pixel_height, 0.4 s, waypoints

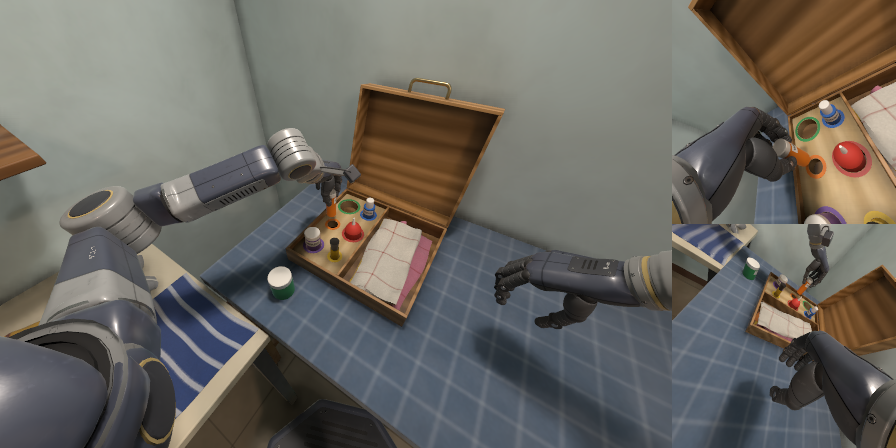R 301 370 169, 0 100 -1, -69 0 72, 41, tips 15 19 124, 21 75 125, 4 75 125, -13 75 122, -27 78 109. L -13 405 493, 5 99 11, -35 12 -93, 21, tips 16 -27 125, 22 -63 126, 4 -63 125, -12 -57 122, -27 -59 110. Base. Head 11 46. Camera 534, 0 72 70, 100 0 0

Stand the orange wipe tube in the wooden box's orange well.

R522307163500500500501t500500500i500500500m500500500r500500500l500500500 L332202114500502500485t501487496i499510497m500503498r500499500l500500500 B500500500
